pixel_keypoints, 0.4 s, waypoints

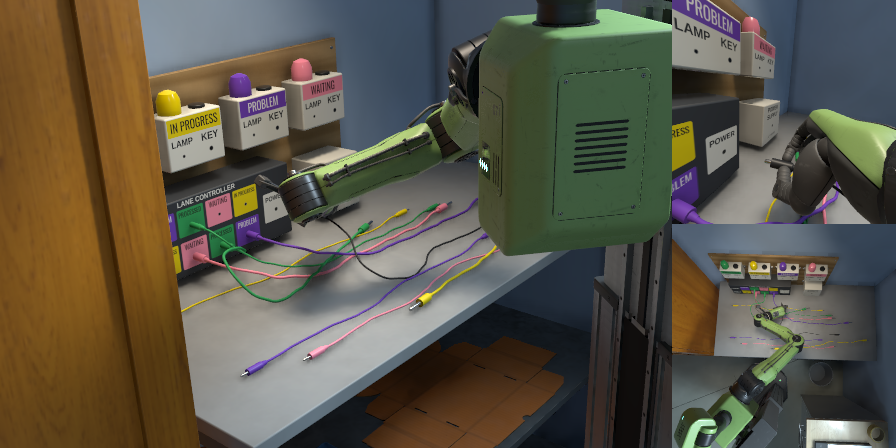R -48 -16 1576, -20 53 83, 55 -63 54, 1, tips 18 35 106, 19 56 108, 6 45 64, -10 43 57. Base. Camera 1455, -6 -93 -36

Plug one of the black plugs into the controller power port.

R466429535459490532464483529t501507497i501492496m500500500r500500499 B500500500
